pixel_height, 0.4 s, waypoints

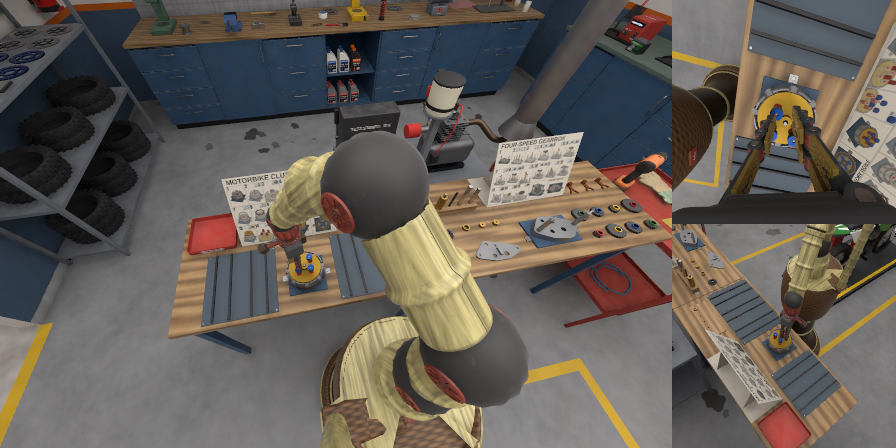R -137 788 369, 0 100 0, -48 0 88, 27. Base. Camera 926, 0 83 56, 100 0 0

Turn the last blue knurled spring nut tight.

R295256137501407500500
